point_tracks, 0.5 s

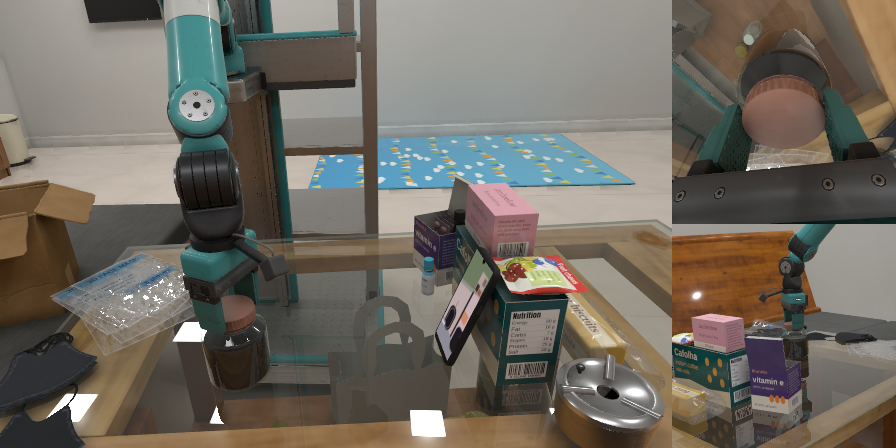R -147 116 639, 5 91 41, -45 39 -81, 65. Camera 477, -5 -91 -41
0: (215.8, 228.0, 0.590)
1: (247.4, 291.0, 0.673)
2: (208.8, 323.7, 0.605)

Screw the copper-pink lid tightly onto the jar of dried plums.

0: (215.9, 228.1, 0.590)
1: (249.9, 289.0, 0.678)
2: (205.7, 326.3, 0.600)
